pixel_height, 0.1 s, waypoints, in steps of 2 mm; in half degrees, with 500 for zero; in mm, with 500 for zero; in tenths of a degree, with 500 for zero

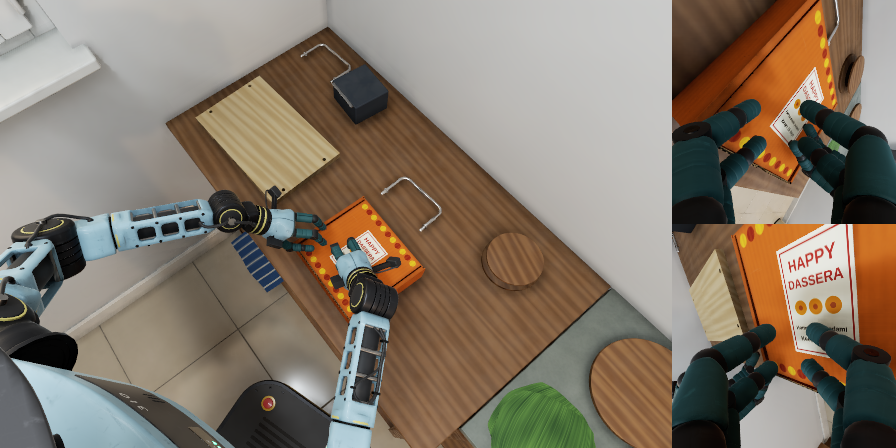R -19 943 354, -25 71 66, 25 70 -67, 24, tips 19 -14 131, 19 26 134, -19 24 134, -19 -13 131. L -85 941 397, 74 67 1, 67 -74 1, 31, tips 19 20 131, 19 -27 132, -19 -24 132, -19 21 131. Base. Camera 1854, -4 91 41, 100 4 0

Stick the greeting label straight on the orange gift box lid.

R343254457500500500488t500500500i500488497m500491497r500500500 L314236459500500500495t500500499i500506499m500502499r500500500 B500500500
